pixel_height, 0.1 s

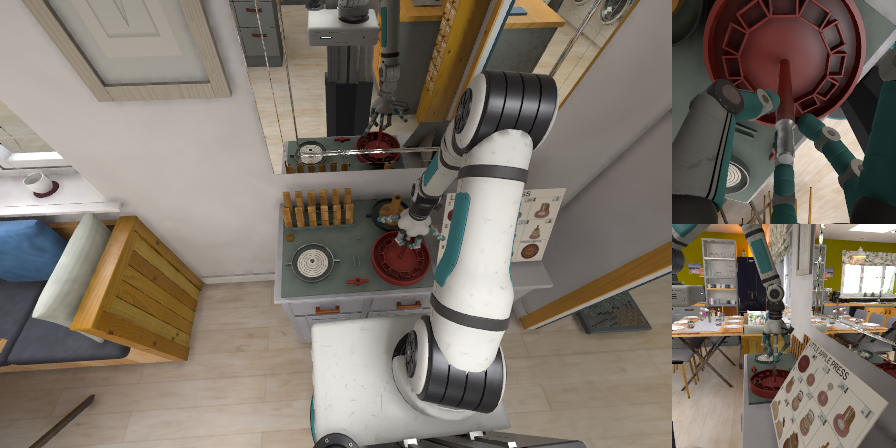R 250 849 503, 0 100 0, -35 0 -94, 24, tips 0 -20 146, 111 -36 131, 12 16 147, -12 16 147, -111 -36 131. Base. Camera 1017, 0 83 55, 100 0 0

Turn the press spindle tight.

R407238168500501500499t500500500i502499498m499499500r501499500l498499498 B500500500
